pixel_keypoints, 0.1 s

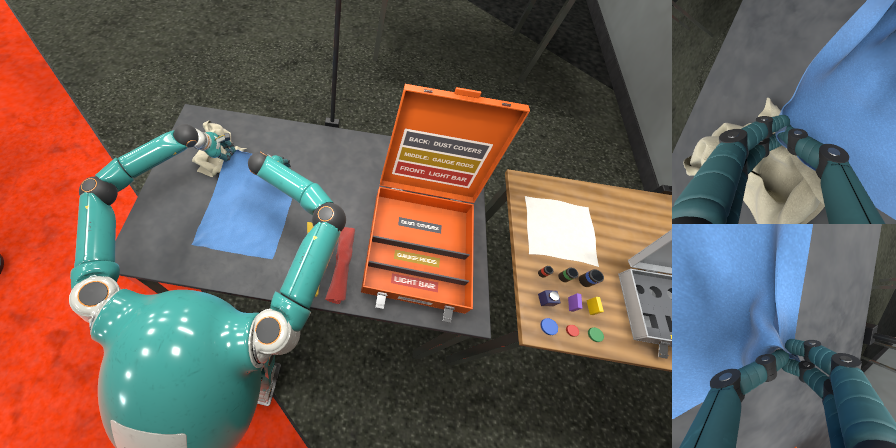R -194 -195 1294, 17 -4 98, 29 -95 -9, 0, tips 0 -3 141, 12 9 144, -12 4 144. L -399 -275 1307, 30 1 95, 24 97 -8, 0, tips 0 1 145, 12 -2 145, -12 -6 147. Base. Camera 1124, 5 -46 -89

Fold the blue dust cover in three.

R436417503447425502448417502t500517489i500483492m500486492 L376378507397393506395382507t500472480i500520488m500524487 B500500500
